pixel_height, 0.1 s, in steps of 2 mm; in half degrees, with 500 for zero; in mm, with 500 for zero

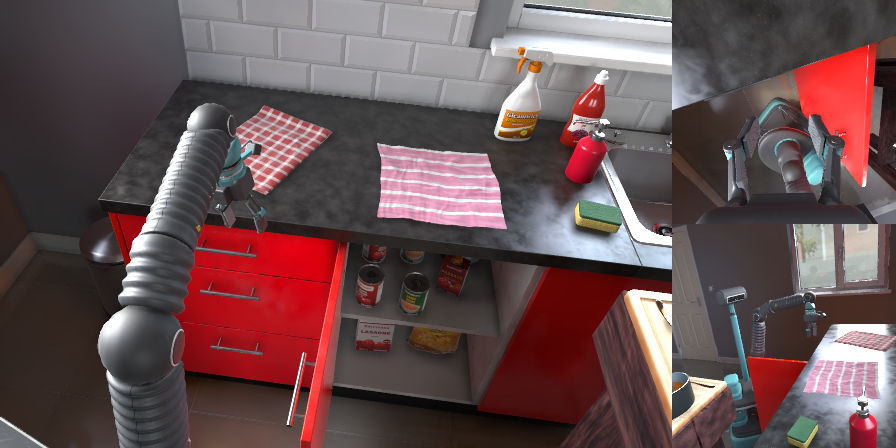R -142 727 772, 18 98 2, 92 -16 -36, 63. Camera 1619, 4 68 73, 100 -6 0

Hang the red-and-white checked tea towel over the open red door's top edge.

R238201451510503502513
